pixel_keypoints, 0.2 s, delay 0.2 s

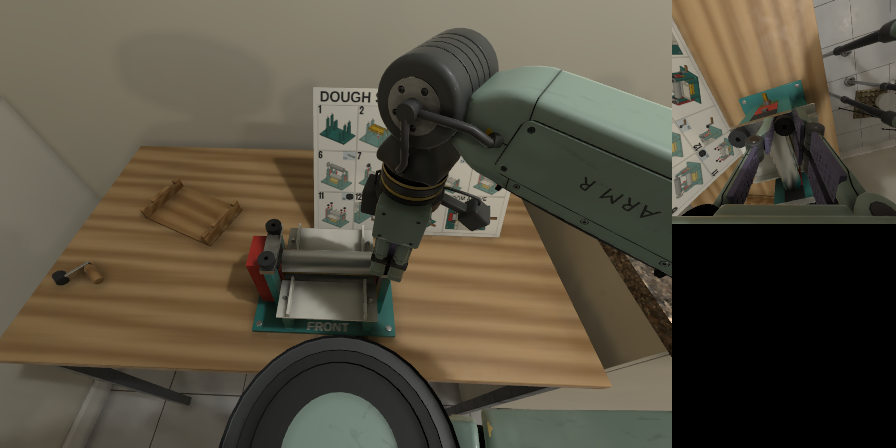R 77 50 414, 0 62 78, -34 74 -58, 23. Base. Head 2 52. Camera 1340, 0 -62 -79

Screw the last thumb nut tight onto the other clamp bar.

R567465500557526510546575490 B500500500
